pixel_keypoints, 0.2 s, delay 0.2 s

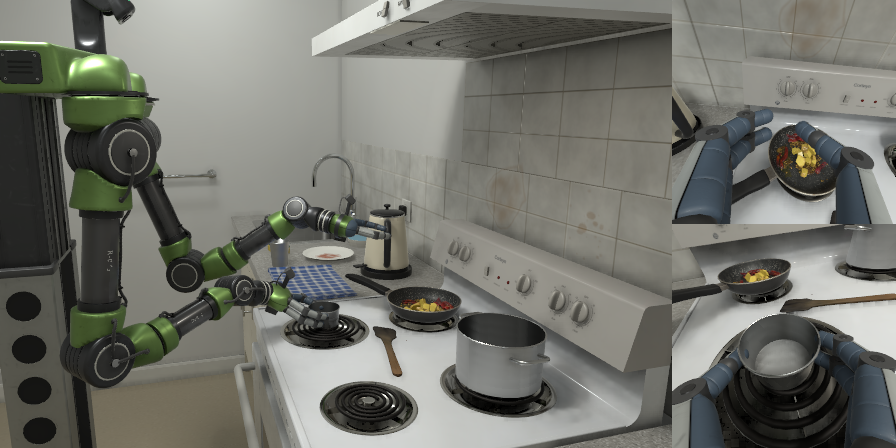R -41 228 1349, 91 38 15, 7 22 -97, 71, tips 0 -48 145, 12 41 147, -12 38 146. L 127 27 1439, 93 19 32, 28 20 -94, 24, tips 0 21 145, 12 -20 146, -12 -20 146. Camera 1467, 0 -98 -21

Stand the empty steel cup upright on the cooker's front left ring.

R440606500482620506484644494t500489500i500512500m500516500 L505501500549517497542511503t500500500i500500500m500500500
